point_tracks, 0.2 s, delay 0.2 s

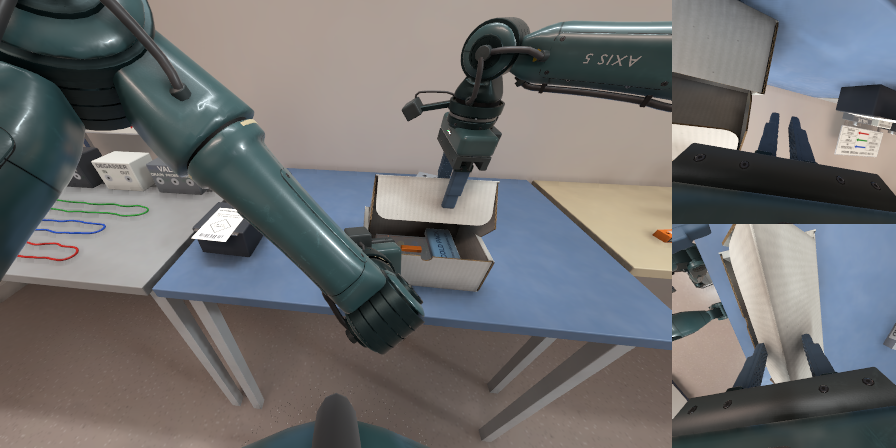R 197 -58 437, 1 75 66, 10 -66 75, 49. L 19 25 435, -13 -28 95, -99 9 -11, 15. Base. Head 0 37. Camera 1251, 0 -80 -60
0: (468.1, 122.3, 0.358)
1: (449.1, 202.1, 0.411)
2: (440.1, 180.5, 0.463)
10: (361.1, 267.6, 0.321)
11: (335.7, 237.8, 0.433)
12: (354.9, 236.0, 0.437)
base: (0.000, 0.000, 0.000)
head: (0.001, 0.649)

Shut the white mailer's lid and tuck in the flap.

0: (474.1, 164.3, 0.334)
1: (446.6, 229.3, 0.419)
2: (441.5, 197.3, 0.454)
10: (346.5, 270.7, 0.318)
11: (308.9, 244.5, 0.420)
12: (327.6, 239.2, 0.431)
